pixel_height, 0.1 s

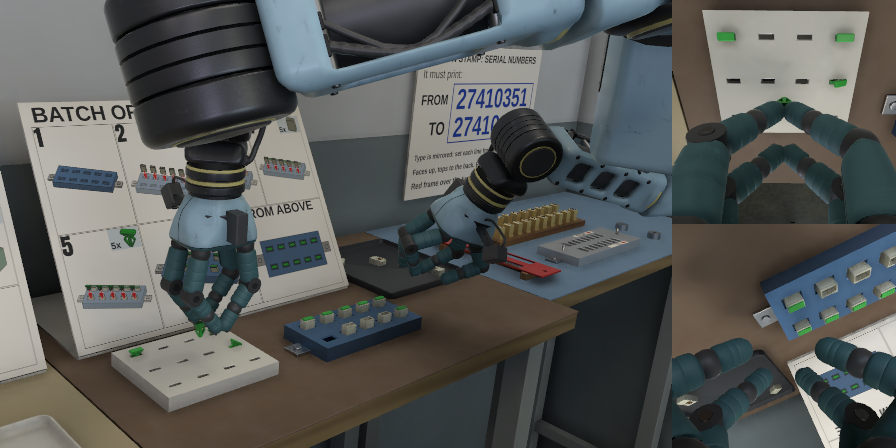R 137 319 919, -44 85 28, -85 -30 -42, 37, tips 19 -26 111, 19 27 111, -19 17 131, -19 -17 131. L -108 317 724, 0 100 0, 73 0 68, 0, tips 18 7 131, 19 -7 131, -19 -6 130, -19 6 130. Base. Camera 394, 2 27 96, 100 -8 0

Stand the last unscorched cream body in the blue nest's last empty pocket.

R420261081467551507499t500500500i500499499m500500500r500501500 L241304081500500500500t500492496i500513493m500511494r500489494 B500500500
